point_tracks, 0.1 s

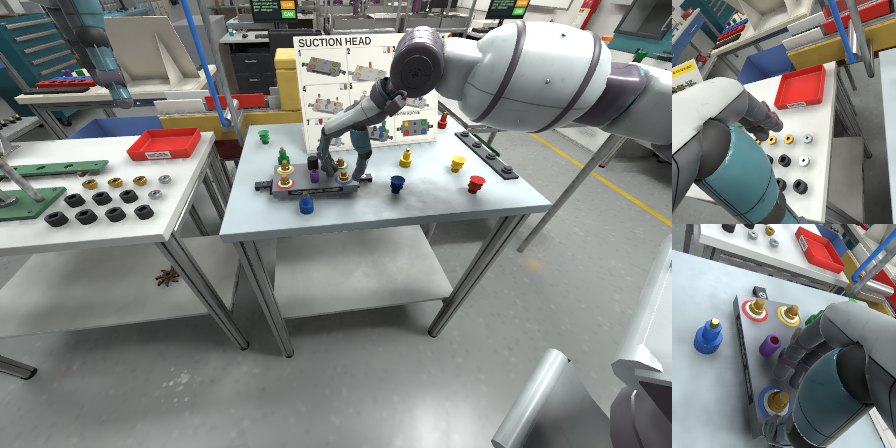R 19 -126 580, 0 72 70, -90 -31 32, 41, tips 22 27 154, 34 89 155, 9 89 154. L -333 -211 368, 0 71 71, 62 55 -55, 119, tips 22 14 152, 30 -130 154, 6 -130 154. Base. Camera 376, 0 -71 -71
0: (344.5, 117.7, 0.496)
1: (355.2, 172.6, 0.570)
2: (331.5, 166.3, 0.589)
3: (0.022, 0.027, 0.154)
4: (0.034, 0.089, 0.155)
5: (0.009, 0.089, 0.154)
10: (46.0, -34.1, 0.283)
11: (118.9, 94.1, 0.330)
12: (107.5, 72.0, 0.407)
13: (0.022, 0.014, 0.152)
14: (0.030, -0.130, 0.154)
15: (0.006, -0.130, 0.154)
base: (0.000, 0.000, 0.000)

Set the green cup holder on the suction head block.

0: (340.9, 103.1, 0.481)
1: (352.4, 161.4, 0.555)
2: (328.2, 155.4, 0.575)
10: (46.0, -34.2, 0.283)
11: (118.8, 94.1, 0.330)
12: (107.5, 71.9, 0.407)
